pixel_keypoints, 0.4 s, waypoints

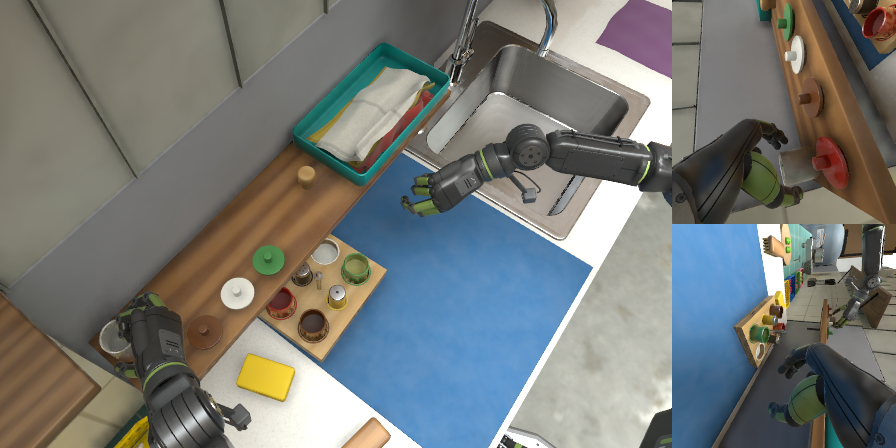R 160 -62 1017, -61 -7 79, -58 71 -39, 43, tips 15 18 125, 24 75 125, 6 76 125, -10 40 66, -21 39 60. L -298 167 752, -79 15 59, -13 90 -41, 65, tips 15 -7 124, 24 -87 126, 6 -87 126, -10 -41 66, -21 -39 59. Base. Camera 1038, 0 -48 -88

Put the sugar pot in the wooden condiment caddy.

R629454500589433501570469499t500500500i500500500m500500500r500500499l500500500 L337665508279709508296627506t500500501i500500500m500499500r500500500l499500499 B500500500
